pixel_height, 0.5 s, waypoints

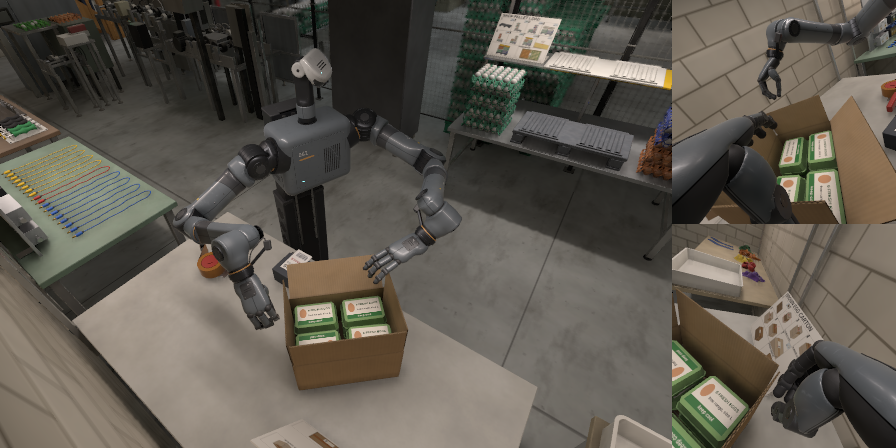R -202 821 525, 22 97 8, 32 1 -95, 5, tips 17 36 122, 24 57 124, 6 59 124, -14 60 121. L 131 820 686, -29 96 5, 82 22 54, 96, tips 17 36 106, 32 -130 106, 6 -131 107, -20 -131 104. Base. Camera 1154, -2 68 73, 100 4 0

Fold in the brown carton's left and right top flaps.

R268328275500500500506t499497502i500504501m500502501r500500500 L377286280484537492500t500500500i500500501m500499500r500500500 B499500500
